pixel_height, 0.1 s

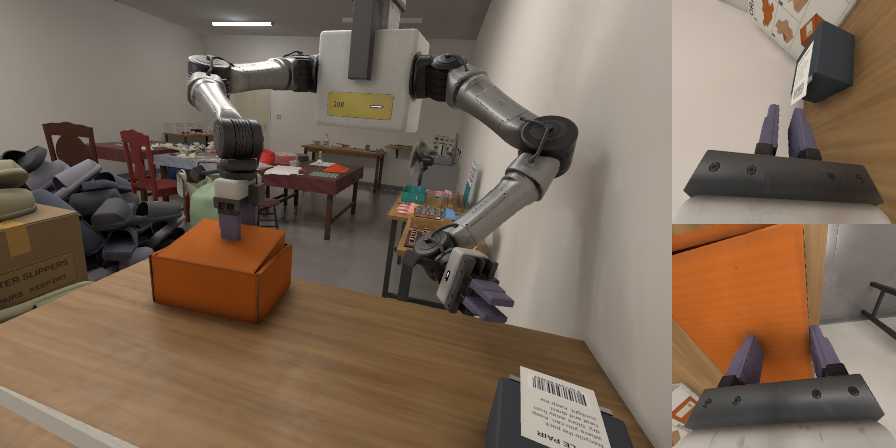R -175 224 646, 0 100 4, 22 -3 97, 58. L 244 238 426, 19 3 -98, -15 99 0, 15. Base. Camera 351, 2 30 95, 100 -8 0

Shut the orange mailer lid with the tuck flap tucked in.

R239231118517500496498 L518329095500496484500 B500500500
